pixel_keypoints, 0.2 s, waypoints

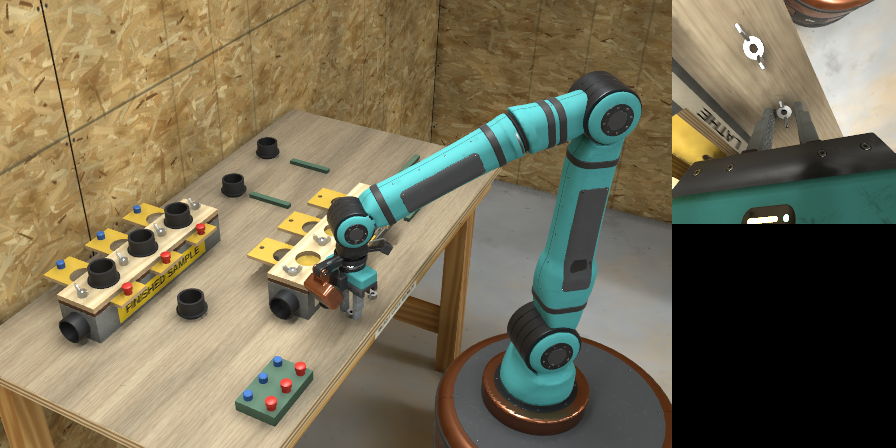R 32 183 1773, 1 83 55, 68 40 -61, 29. Base. Camera 1157, -1 -83 -56

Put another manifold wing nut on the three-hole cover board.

R514558500510622495517628505 B500500500
